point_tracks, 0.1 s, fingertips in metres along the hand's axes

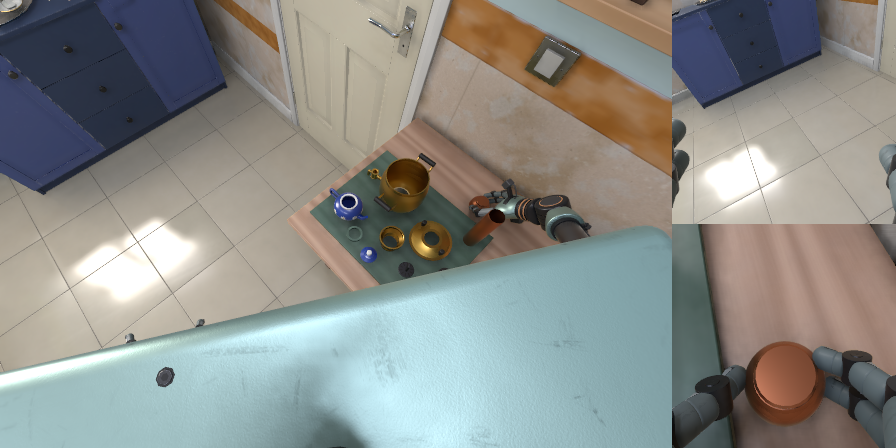R 458 -66 931, -28 -17 95, 87 -46 17, 46, tips 0 -33 145, 12 27 147, -12 33 147. L -409 264 718, -40 -57 71, 91 -15 39, 126, tips 0 75 145, 12 -74 147, -12 -74 147. Base. Camera 867, 0 -41 -91
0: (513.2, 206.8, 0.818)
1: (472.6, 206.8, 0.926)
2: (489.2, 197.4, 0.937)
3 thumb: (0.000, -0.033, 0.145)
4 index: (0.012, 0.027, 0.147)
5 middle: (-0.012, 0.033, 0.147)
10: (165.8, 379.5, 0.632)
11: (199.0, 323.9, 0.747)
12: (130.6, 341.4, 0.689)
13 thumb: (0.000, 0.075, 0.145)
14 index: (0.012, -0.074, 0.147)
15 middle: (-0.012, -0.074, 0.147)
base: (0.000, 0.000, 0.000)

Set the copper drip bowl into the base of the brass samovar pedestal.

0: (518.9, 203.0, 0.805)
1: (478.9, 207.4, 0.914)
2: (490.7, 198.7, 0.925)
3 thumb: (0.000, -0.019, 0.142)
4 index: (0.012, 0.017, 0.144)
5 middle: (-0.012, 0.021, 0.145)
10: (165.8, 379.4, 0.632)
11: (199.0, 323.8, 0.747)
12: (130.6, 341.4, 0.689)
